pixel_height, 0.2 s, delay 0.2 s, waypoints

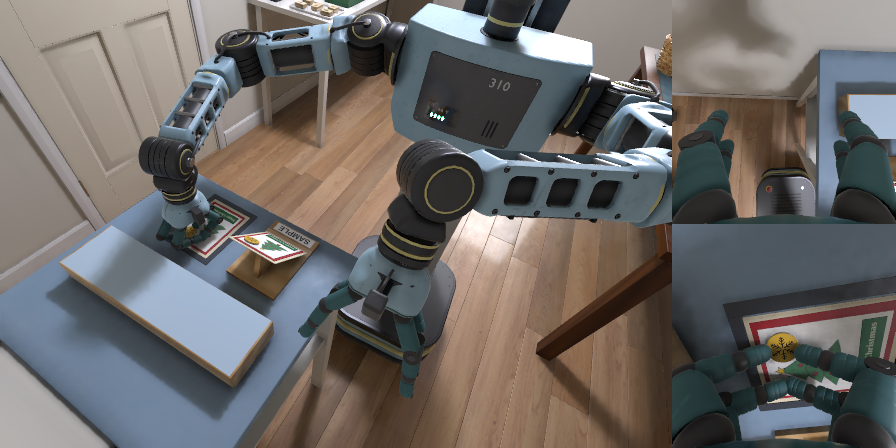R -255 608 470, 0 100 0, 63 0 78, 18, tips 19 -18 108, 19 16 108, -19 7 109, -19 -4 106. L 66 403 161, -22 89 -40, -87 0 49, 112, tips 19 66 131, 19 -66 131, -19 -66 131, -19 67 131. Base. Camera 605, 7 75 66, 100 -9 0

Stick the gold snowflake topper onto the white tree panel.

R196238000500500500499t500499500i500501500m500501500r500499500 L360346202500501499500t500501500r500500500 B500500500
